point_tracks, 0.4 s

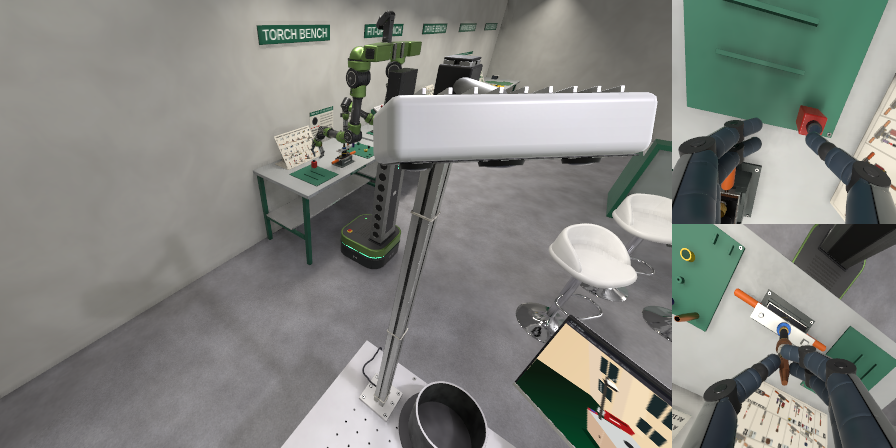R 81 -820 2422, -1 81 59, -1 59 -81, 4, tips 0 -12 146, 12 5 145, -12 12 147. L -157 -586 2404, 0 81 59, -85 -31 42, 47, tips 0 32 146, 12 -32 146, -12 -31 146. Base. Camera 1866, 1 -81 -59
0: (344.8, 113.8, 2.352)
1: (344.3, 127.8, 2.432)
2: (344.4, 128.6, 2.413)
3: (0.000, -0.012, 0.146)
4: (0.012, 0.005, 0.145)
5: (-0.012, 0.012, 0.147)
10: (316.2, 141.1, 2.333)
11: (313.5, 153.9, 2.418)
12: (320.0, 155.6, 2.390)
13: (0.000, 0.032, 0.146)
14: (0.012, -0.032, 0.146)
15: (-0.012, -0.031, 0.146)
base: (0.000, 0.000, 0.000)

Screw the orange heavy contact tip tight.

0: (344.5, 113.6, 2.356)
1: (342.4, 127.6, 2.436)
2: (345.8, 128.5, 2.416)
3: (0.000, -0.019, 0.145)
4: (0.012, 0.016, 0.146)
5: (-0.012, 0.017, 0.147)
10: (316.2, 141.0, 2.333)
11: (313.6, 153.9, 2.419)
12: (320.0, 155.5, 2.391)
13: (0.000, 0.032, 0.145)
14: (0.012, -0.031, 0.146)
